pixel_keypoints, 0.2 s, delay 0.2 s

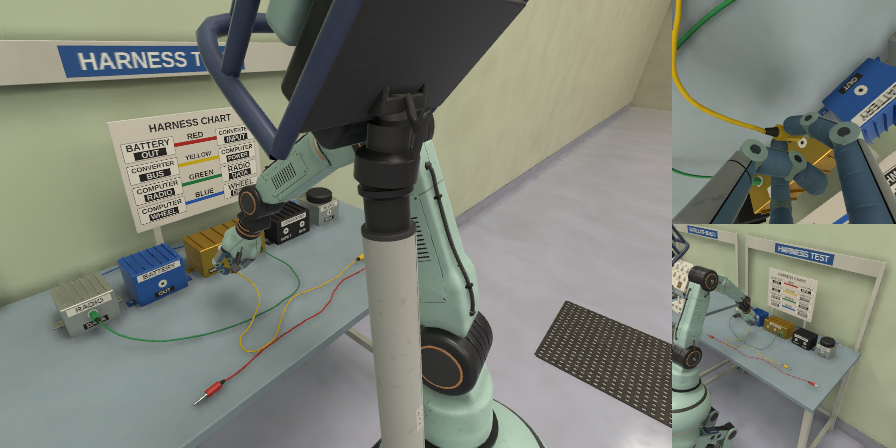R -273 116 912, -45 67 59, -77 -62 13, 19, tips 0 28 101, 12 1 142, -12 1 142. Base. Camera 638, 2 -89 -46

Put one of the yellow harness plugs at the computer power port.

R425498577417543582412533583t500500500i479499488m521499488 B500500500
